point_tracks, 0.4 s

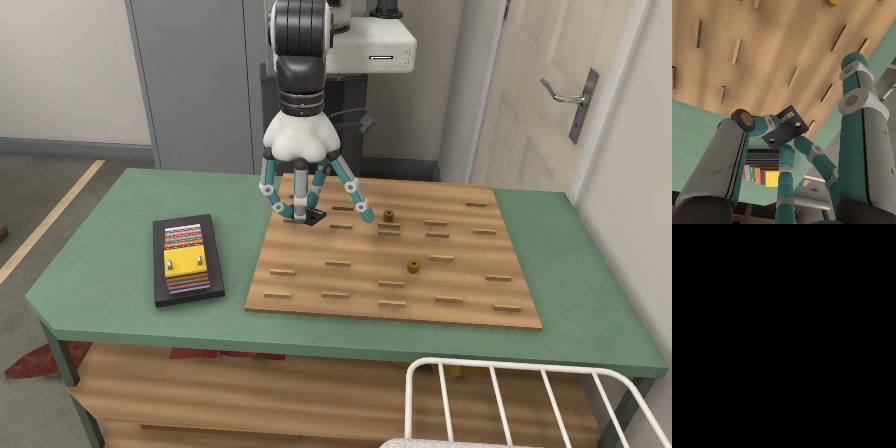R -51 -28 770, -3 85 53, -55 43 -72, 29, tips 0 -23 147, 96 -31 142, 11 19 146, -11 19 146, -94 -30 144. Base. Camera 540, 3 -82 -57
0: (300.8, 128.9, 0.706)
1: (310.6, 198.1, 0.787)
2: (291.0, 211.2, 0.752)
3: (0.000, -0.023, 0.147)
4: (0.096, -0.031, 0.142)
5: (0.011, 0.019, 0.146)
6: (-0.011, 0.019, 0.146)
7: (-0.094, -0.030, 0.144)
base: (0.000, 0.000, 0.000)

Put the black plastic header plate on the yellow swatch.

0: (214.4, 145.1, 0.666)
1: (225.4, 215.0, 0.748)
2: (219.6, 228.3, 0.720)
3: (0.000, -0.013, 0.143)
5: (0.009, 0.012, 0.143)
6: (-0.008, 0.012, 0.143)
7: (-0.094, -0.031, 0.143)
